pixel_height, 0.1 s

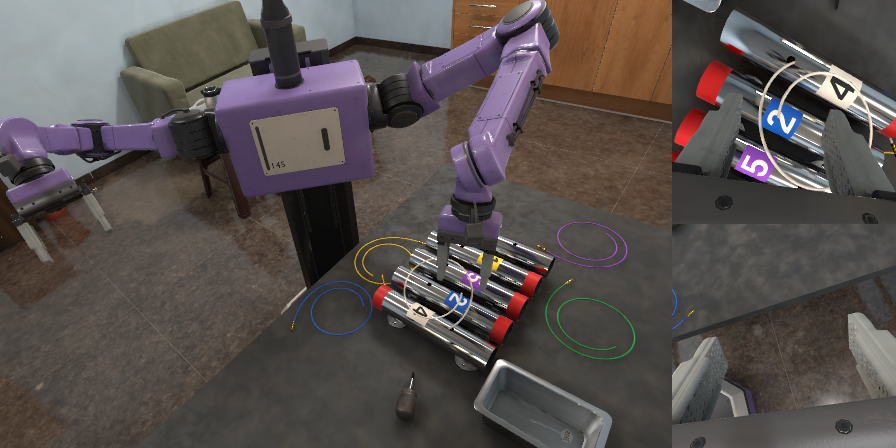R -517 428 521, 45 71 -55, -77 0 -64, 94. L 151 571 488, -10 96 -24, -92 0 40, 62. Base. Camera 737, -9 65 75, 99 13 0

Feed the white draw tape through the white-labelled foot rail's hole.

R076240309 L462274165501498500500 B500500500
